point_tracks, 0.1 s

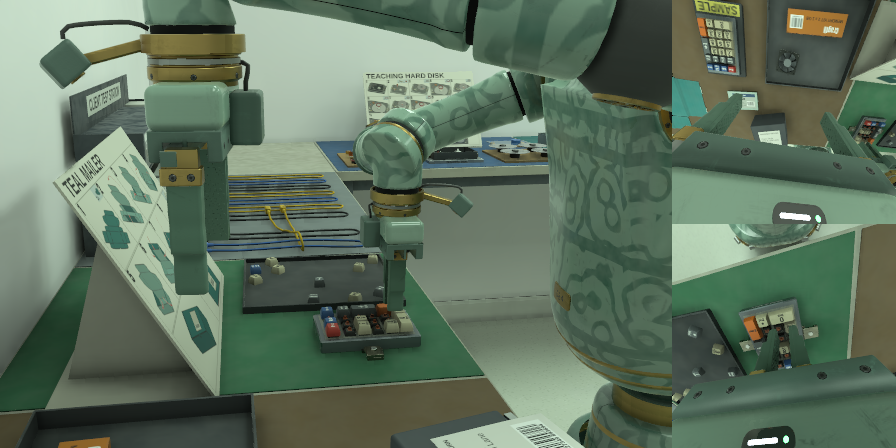R 77 100 923, -1 96 27, 14 27 -95, 15. L -96 17 501, 0 96 27, -3 -27 96, 110. Base. Camera 408, 0 -96 -27
0: (395.2, 211.2, 0.890)
1: (389.3, 292.4, 0.940)
2: (395.0, 302.1, 0.906)
10: (194.8, 79.7, 0.468)
11: (216.2, 222.5, 0.564)
12: (189.3, 277.3, 0.439)
base: (0.000, 0.000, 0.000)

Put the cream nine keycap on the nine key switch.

0: (391.2, 196.3, 0.930)
1: (386.9, 273.5, 0.985)
2: (390.2, 285.3, 0.939)
10: (195.0, 79.4, 0.469)
11: (216.3, 222.2, 0.564)
12: (189.4, 276.6, 0.439)
